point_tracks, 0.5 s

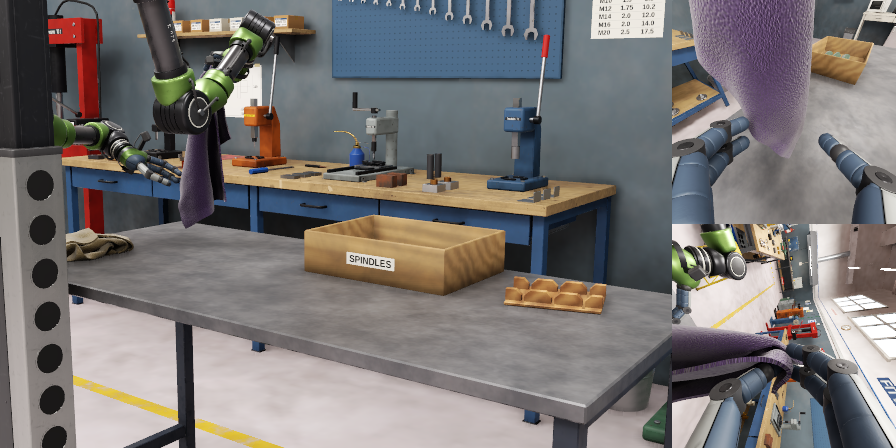R -336 -411 2281, -63 2 77, -6 -100 -1, 0, tips 0 -5 145, 12 11 148, -12 6 147. L -456 -125 2331, 88 47 3, -9 23 -97, 75, tips 0 47 145, 12 -46 147, -12 -45 147. Base. Camera 458, 0 -99 -17
0: (234.9, 63.6, 2.188)
1: (211.1, 74.9, 2.281)
2: (210.6, 67.5, 2.281)
3: (0.000, -0.005, 0.145)
4: (0.012, 0.011, 0.148)
5: (-0.012, 0.006, 0.147)
10: (131.4, 157.2, 2.327)
11: (164.9, 181.1, 2.284)
12: (174.7, 174.9, 2.377)
13: (0.000, 0.047, 0.145)
14: (0.012, -0.046, 0.147)
15: (-0.012, -0.045, 0.147)
base: (0.000, 0.000, 0.000)

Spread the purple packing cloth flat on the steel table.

0: (238.8, 61.2, 2.185)
1: (209.2, 68.5, 2.266)
2: (208.7, 61.0, 2.263)
3: (0.000, 0.020, 0.130)
4: (0.012, -0.013, 0.136)
5: (-0.012, -0.016, 0.135)
10: (130.2, 156.0, 2.343)
11: (167.1, 173.0, 2.300)
12: (174.7, 169.2, 2.394)
14: (0.012, -0.047, 0.147)
15: (-0.012, -0.046, 0.147)
